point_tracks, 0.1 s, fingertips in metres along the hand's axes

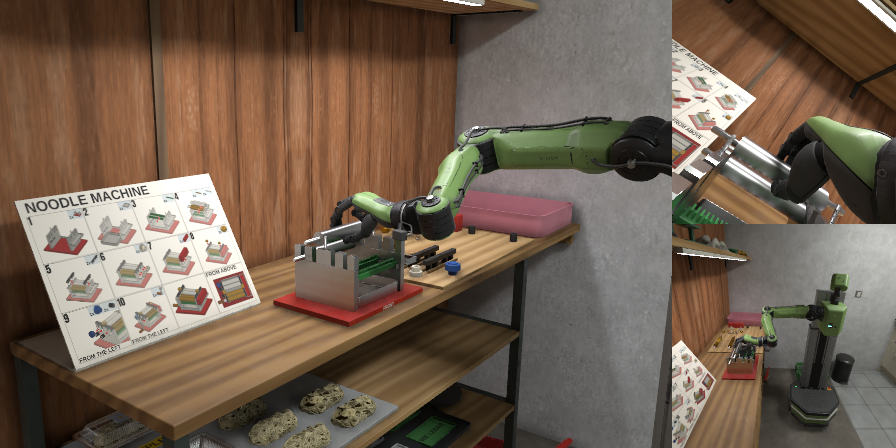R 14 14 1398, -58 55 60, -52 -82 24, 25, tips 15 26 124, 24 66 125, 6 66 125, -10 43 56. Base. Camera 469, 0 -98 -22
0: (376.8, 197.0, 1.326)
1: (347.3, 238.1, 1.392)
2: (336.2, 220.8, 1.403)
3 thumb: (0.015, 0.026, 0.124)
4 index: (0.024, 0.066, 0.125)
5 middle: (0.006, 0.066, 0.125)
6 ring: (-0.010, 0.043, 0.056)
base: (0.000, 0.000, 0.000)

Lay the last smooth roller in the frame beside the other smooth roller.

0: (376.4, 199.2, 1.328)
1: (345.8, 238.3, 1.394)
2: (338.2, 226.9, 1.402)
3 thumb: (0.017, 0.045, 0.119)
4 index: (0.023, 0.058, 0.123)
5 middle: (0.006, 0.062, 0.123)
